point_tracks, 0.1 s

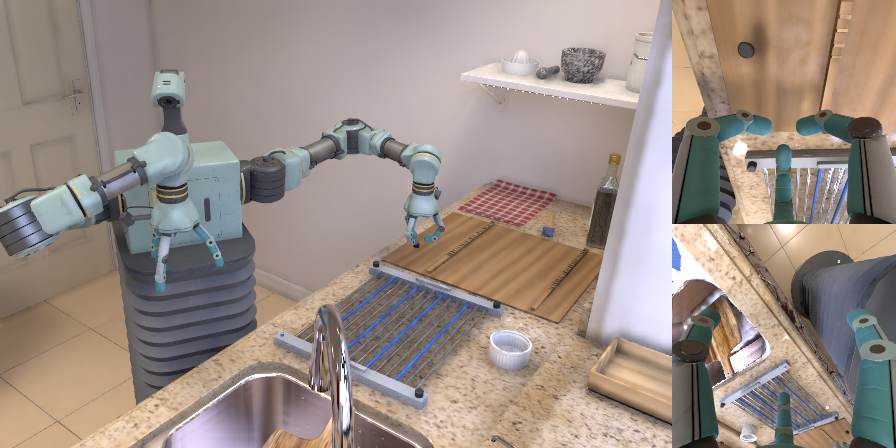R -322 85 1321, -3 91 42, 21 -41 89, 142, tips 0 -82 147, 71 41 147, -71 41 147. L 233 48 1826, -3 91 42, 99 7 -9, 30, tips 0 23 132, 20 -11 133, -19 -12 132. Base. Camera 1128, 2 -91 -42
0: (173.0, 210.8, 1.270)
1: (159.6, 284.0, 1.249)
2: (193.6, 247.0, 1.393)
3: (0.000, -0.082, 0.147)
4: (0.071, 0.041, 0.147)
5: (-0.071, 0.041, 0.147)
10: (420.9, 200.9, 1.776)
11: (426.2, 240.8, 1.824)
12: (408.6, 239.5, 1.828)
13: (0.000, 0.023, 0.132)
14: (0.020, -0.011, 0.133)
15: (-0.019, -0.012, 0.132)
base: (0.000, 0.000, 0.000)

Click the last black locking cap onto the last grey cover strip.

0: (173.1, 210.9, 1.271)
1: (159.7, 284.0, 1.249)
2: (193.6, 247.0, 1.393)
10: (420.5, 194.3, 1.847)
11: (425.6, 232.8, 1.895)
12: (408.6, 231.5, 1.900)
